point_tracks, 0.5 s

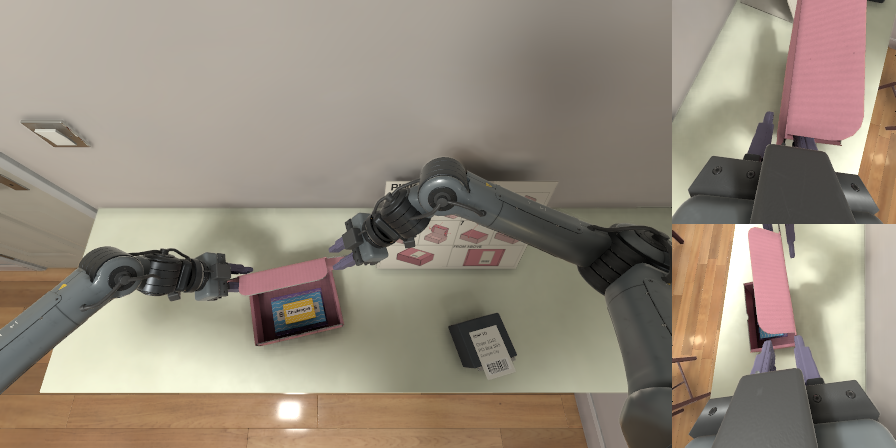R 6 73 690, -56 44 70, -23 -89 38, 30. L -217 133 755, 57 19 80, 19 91 -36, 30. Base. Head -12 68. Camera 928, 0 -38 -92
0: (372.7, 233.3, 0.607)
1: (340.3, 266.9, 0.681)
2: (335.0, 245.7, 0.700)
10: (200.0, 275.2, 0.660)
11: (246.5, 288.1, 0.746)
12: (244.6, 267.8, 0.764)
base: (0.000, 0.000, 0.000)
head: (-0.208, 1.179)

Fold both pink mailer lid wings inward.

0: (394.7, 231.1, 0.659)
1: (362.0, 261.8, 0.734)
2: (356.5, 242.2, 0.752)
10: (175.1, 279.8, 0.652)
11: (225.1, 292.4, 0.739)
12: (223.6, 271.8, 0.756)
